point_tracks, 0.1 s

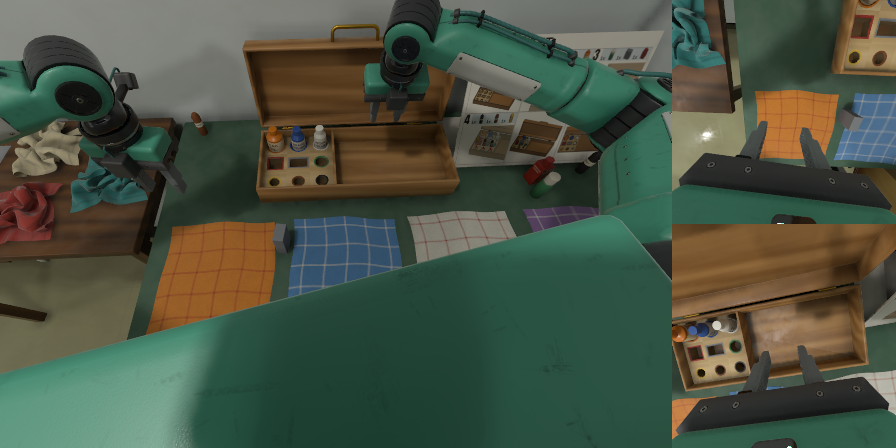R 106 -235 619, -2 24 97, 100 -4 3, 40. L -310 -71 520, -1 47 88, 100 8 -3, 48. Base. Head -15 62. Camera 1408, 0 -47 -88
0: (396.9, 72.2, 0.502)
1: (370.4, 114.3, 0.618)
2: (398.0, 113.5, 0.620)
10: (119.8, 134.7, 0.413)
11: (181.7, 185.1, 0.518)
12: (144.8, 182.3, 0.521)
base: (0.000, 0.000, 0.000)
head: (-0.263, 1.083)

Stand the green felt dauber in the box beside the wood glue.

0: (422.8, 73.7, 0.498)
1: (391.7, 116.9, 0.613)
2: (419.5, 115.9, 0.614)
10: (119.8, 134.8, 0.413)
11: (181.6, 185.2, 0.518)
12: (144.7, 182.4, 0.521)
